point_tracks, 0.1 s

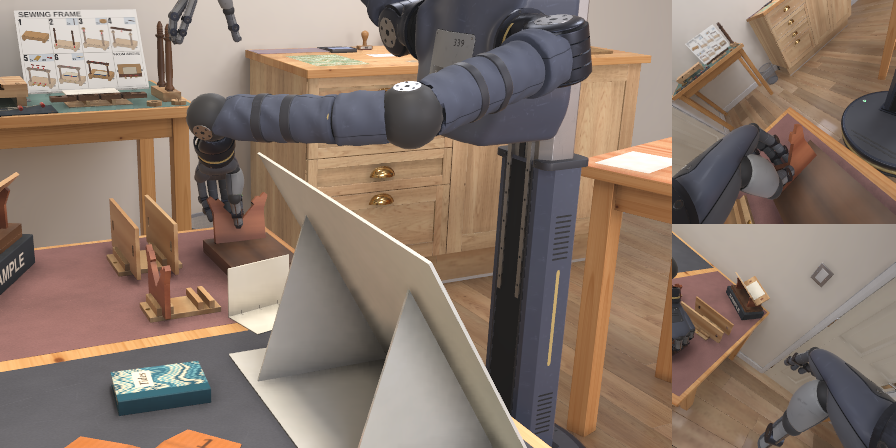R -245 -357 1712, -2 95 30, -89 12 -45, 96, tips 15 -12 123, 21 106 124, 4 106 125, -13 107 122, -28 104 102. L -169 -5 1524, 13 95 27, 17 24 -96, 2, tips 18 -42 122, 21 -61 125, 4 -56 123, -13 -52 119, -26 -54 108. Base. Camera 510, 2 -95 -30
0: (205.5, -29.5, 1.676)
1: (235.2, 35.0, 1.738)
2: (177.4, 36.6, 1.686)
3: (0.015, -0.012, 0.123)
4: (0.021, 0.106, 0.124)
5: (0.004, 0.106, 0.125)
6: (-0.013, 0.107, 0.122)
7: (-0.028, 0.104, 0.102)
10: (223.9, 150.9, 1.492)
11: (235.8, 221.4, 1.514)
12: (235.0, 218.3, 1.535)
13: (0.018, -0.042, 0.122)
14: (0.021, -0.061, 0.125)
15: (0.004, -0.056, 0.123)
16: (-0.013, -0.052, 0.119)
17: (-0.026, -0.054, 0.108)
base: (0.000, 0.000, 0.000)

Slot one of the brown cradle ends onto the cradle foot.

0: (205.7, -29.6, 1.676)
1: (235.4, 35.0, 1.738)
2: (177.6, 36.5, 1.686)
10: (224.5, 152.2, 1.488)
11: (235.5, 222.1, 1.516)
12: (234.8, 218.7, 1.535)
13: (0.017, -0.061, 0.113)
14: (0.021, -0.050, 0.121)
15: (0.005, -0.049, 0.119)
16: (-0.012, -0.050, 0.118)
